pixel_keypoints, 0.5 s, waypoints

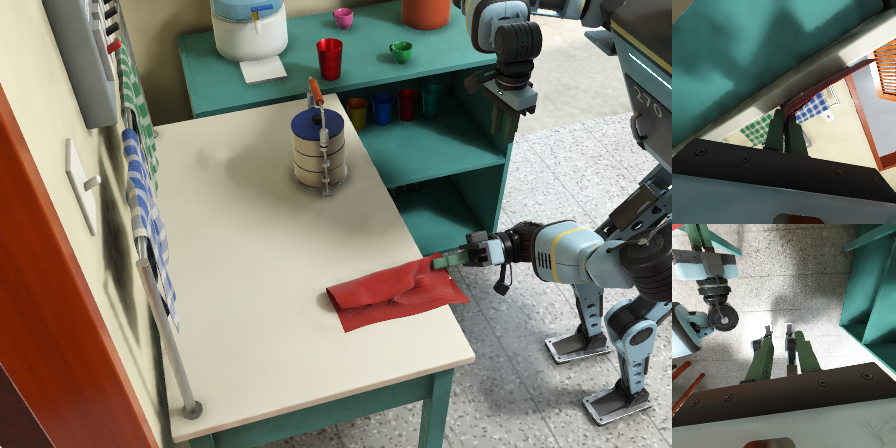R 348 -190 1394, 4 72 69, -45 -60 66, 30. L 206 80 1360, -96 20 -18, 18 -6 -98, 5. Base. Camera 1145, -3 -72 -69

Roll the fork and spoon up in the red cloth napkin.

R673288500 L654541497603563496598555499 B500500500
